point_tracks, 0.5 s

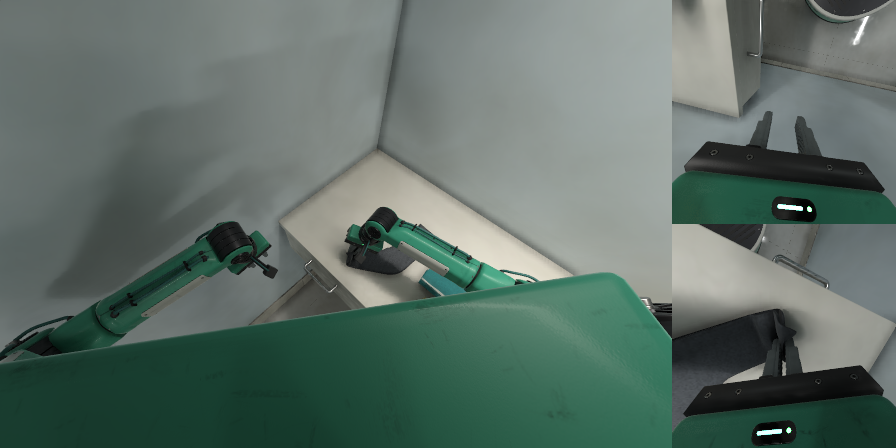R 58 89 851, -32 44 84, -91 -38 -15, 6. L -228 101 723, -2 29 96, -72 66 -22, 34. Base. Camera 1610, 0 -53 -85
0: (366.9, 235.3, 0.750)
1: (355.5, 250.5, 0.853)
2: (348.6, 247.7, 0.849)
10: (243.4, 249.8, 0.608)
11: (249.5, 264.1, 0.717)
12: (264.2, 251.3, 0.729)
base: (0.000, 0.000, 0.000)

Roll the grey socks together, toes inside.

0: (391.6, 246.0, 0.768)
1: (367.0, 255.0, 0.862)
2: (361.7, 251.6, 0.851)
10: (243.5, 249.9, 0.609)
11: (249.5, 264.2, 0.718)
12: (264.3, 251.4, 0.730)
